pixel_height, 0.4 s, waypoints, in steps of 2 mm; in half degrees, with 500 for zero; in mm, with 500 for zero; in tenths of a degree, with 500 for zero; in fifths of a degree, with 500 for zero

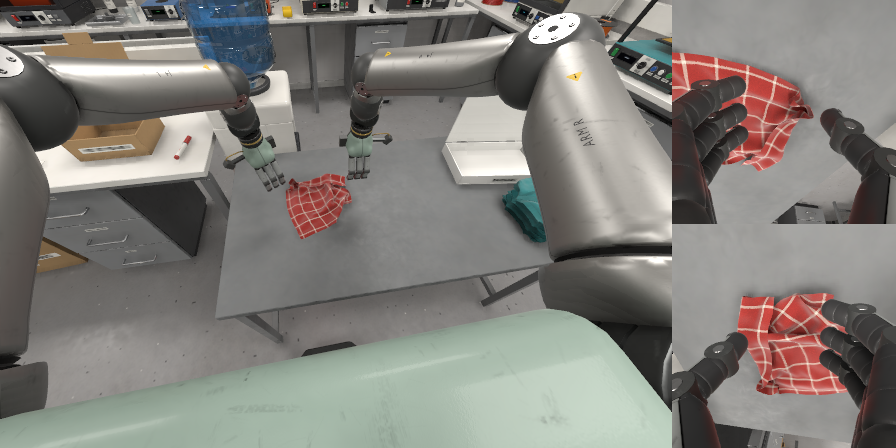R 60 504 583, -6 98 17, 16 18 -97, 58, tips 0 -39 145, 23 37 147, 0 37 147, -23 37 147. L -213 502 534, 4 99 15, -55 -10 83, 59, tips 0 39 145, 23 -38 146, 0 -38 146, -23 -38 147. Base. Head -10 55. Camera 1428, 0 82 57, 100 0 0

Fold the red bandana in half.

R359168466491500494501t500500500i500500500m500500499 L264179467493547512501t500500500i500501500m500500500r500500500
